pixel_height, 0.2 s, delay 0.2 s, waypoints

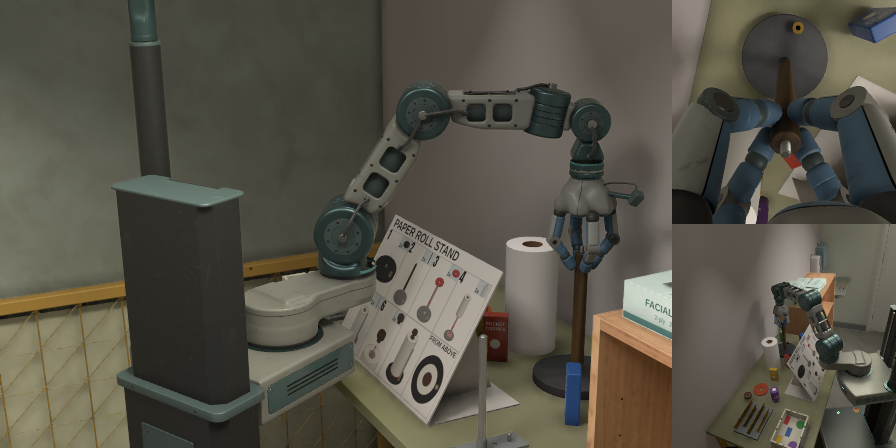R 435 568 1660, 0 100 0, -100 0 -4, 17, tips 0 -16 156, 18 0 156, 0 20 157, -18 0 156. Base. Camera 808, -1 28 96, 100 3 0

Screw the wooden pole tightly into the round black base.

R582261238500502500501t500498500i502500500m500502500r498500500 B500500500
